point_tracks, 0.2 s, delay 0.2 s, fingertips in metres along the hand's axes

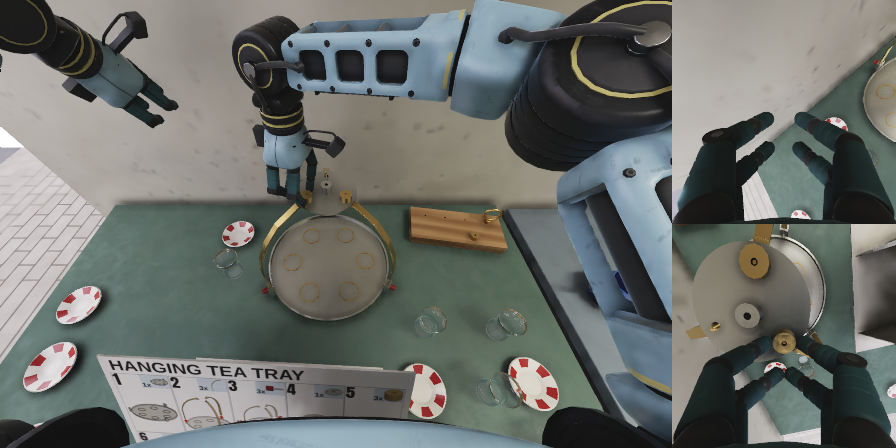R -74 -62 469, 1 62 79, -30 75 -59, 22, tips 19 -19 131, 19 20 131, -19 8 128, -19 -8 128. L -326 -218 453, 0 -4 100, 71 71 3, 21, tips 19 18 131, 19 -18 131, -19 -18 131, -19 18 131. Base. Head 0 52. Camera 634, 0 -61 -79
0: (285.0, 132.4, 0.375)
1: (299.7, 182.6, 0.482)
2: (290.9, 197.8, 0.457)
3 thumb: (0.019, -0.019, 0.131)
4 index: (0.019, 0.020, 0.131)
5 middle: (-0.019, 0.008, 0.128)
6 ring: (-0.019, -0.008, 0.128)
10: (90.8, 62.6, 0.333)
11: (163.4, 110.7, 0.454)
12: (147.2, 94.6, 0.453)
13 thumb: (0.019, 0.018, 0.131)
14 index: (0.019, -0.018, 0.131)
15 middle: (-0.019, -0.018, 0.131)
16 ring: (-0.019, 0.018, 0.131)
base: (0.000, 0.000, 0.000)
head: (-0.001, 0.909)

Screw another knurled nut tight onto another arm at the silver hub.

0: (286.3, 140.0, 0.363)
1: (288.7, 189.9, 0.470)
2: (305.4, 204.6, 0.447)
3 thumb: (0.019, -0.023, 0.131)
4 index: (0.019, 0.024, 0.131)
5 middle: (-0.019, 0.021, 0.130)
6 ring: (-0.019, -0.022, 0.131)
10: (90.9, 62.6, 0.333)
11: (163.5, 110.7, 0.454)
12: (147.3, 94.6, 0.453)
13 thumb: (0.019, 0.019, 0.131)
14 index: (0.019, -0.019, 0.131)
15 middle: (-0.019, -0.019, 0.131)
